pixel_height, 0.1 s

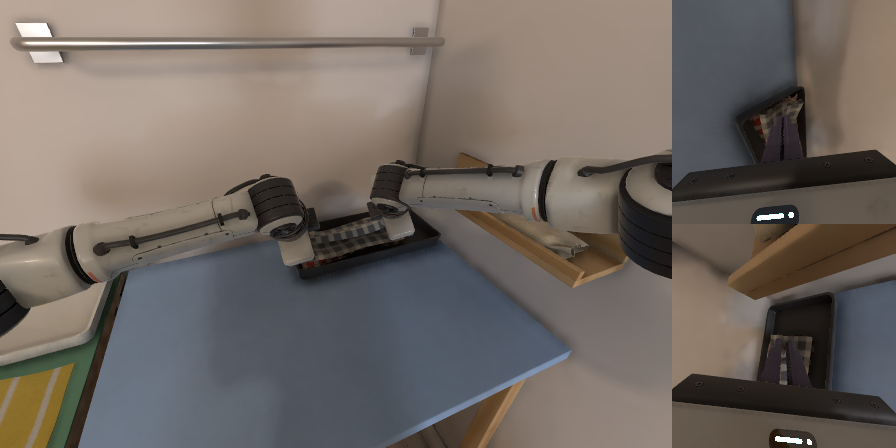R 130 366 606, 16 66 73, 27 69 -68, 10. L -71 364 518, 3 70 71, -28 -68 68, 2. Base. Head 0 32. Camera 427, 0 53 85, 100 0 0

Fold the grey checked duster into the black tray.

R389218061500500500508 L302238064500500500515 B500500500
